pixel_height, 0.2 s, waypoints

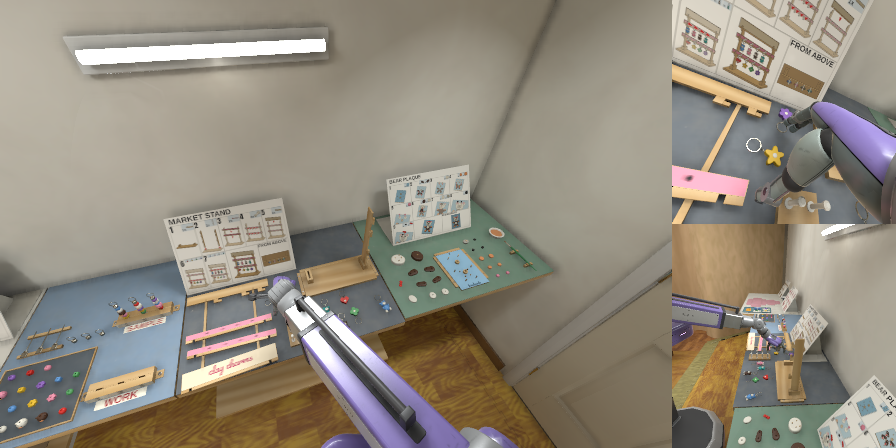R -212 841 525, -21 98 -1, -5 0 100, 93, tips 16 -9 123, 23 102 120, 6 101 123, -9 31 78, -19 32 70. Base. Camera 877, 0 67 74, 100 0 0

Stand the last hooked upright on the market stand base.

R276297036t499501500i501498501m501498500r500500499l500500500
